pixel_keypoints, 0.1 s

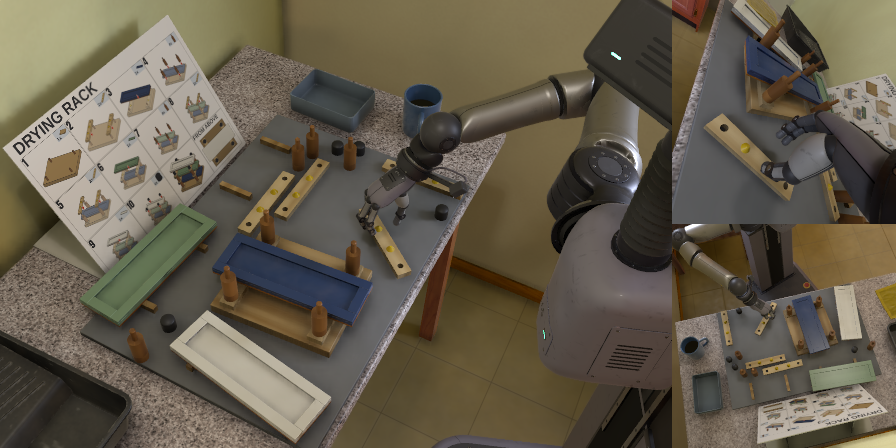R 86 0 1309, -1 66 75, -93 27 -25, 36, tips 13 15 105, 20 64 105, 5 64 105, -8 34 55. Base. Camera 1055, 1 -66 -75

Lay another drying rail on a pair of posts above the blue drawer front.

R552439514563500514533514513t500499501i500500500m500500500r500500500 B500500500
